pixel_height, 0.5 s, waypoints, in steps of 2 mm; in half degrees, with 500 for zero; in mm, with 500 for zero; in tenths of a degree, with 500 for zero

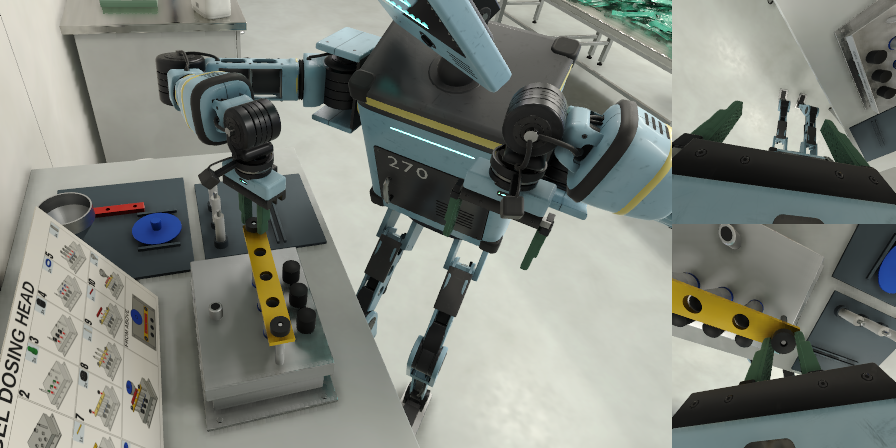R -100 625 712, 0 100 0, -78 0 62, 31. L 268 490 543, 1 100 1, -86 0 52, 110. Base. Camera 1612, 6 65 75, 100 -8 0

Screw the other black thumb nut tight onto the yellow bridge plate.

R253223493499629498490 L486243561 B500500500
